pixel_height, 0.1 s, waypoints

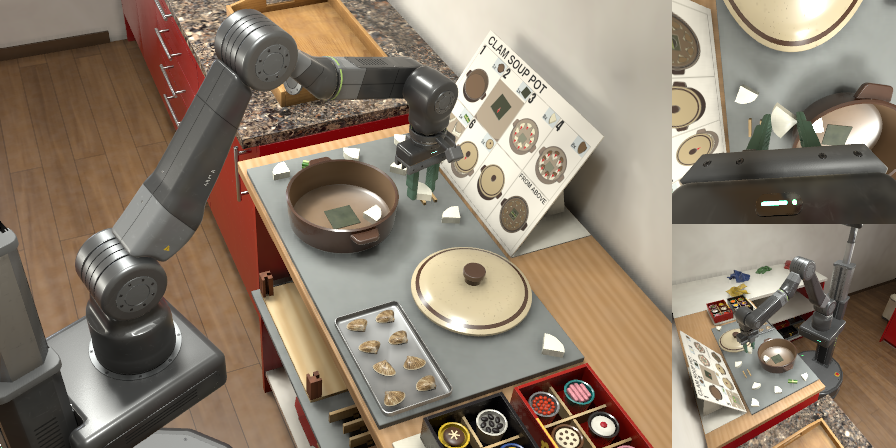R 194 1064 1289, 0 100 0, -83 0 -56, 35. Base. Camera 1179, 2 67 74, 100 -2 0

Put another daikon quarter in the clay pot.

R386167134500495500499 B500500500
